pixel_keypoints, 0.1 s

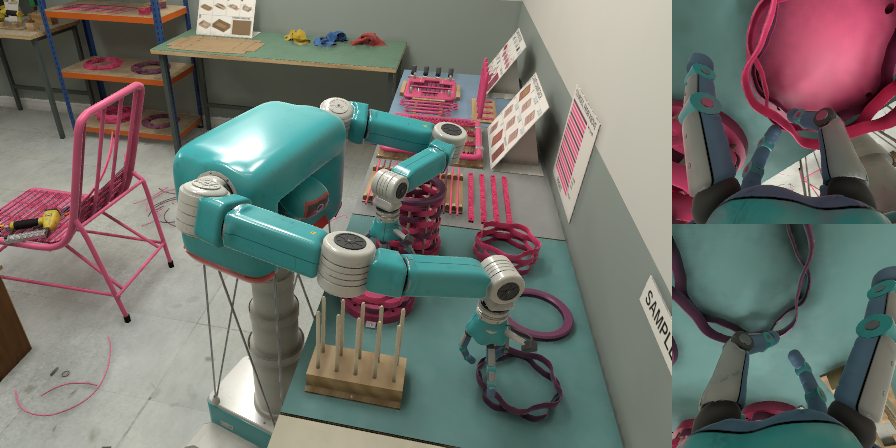R 300 280 1065, -1 83 55, -100 -4 3, 19, tips 0 -16 123, 96 0 108, 0 16 123, -96 0 108. L 124 90 1346, -3 85 52, -21 51 -84, 14, tips 0 14 122, 87 0 116, 0 -14 122, -86 0 116. Base. Camera 880, 2 -84 -54

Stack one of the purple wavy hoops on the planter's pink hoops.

R652642501650706501634705501i500500500m500500500r500500500 L549486495545552493547539498t500502501i509500493m500499500r491500493
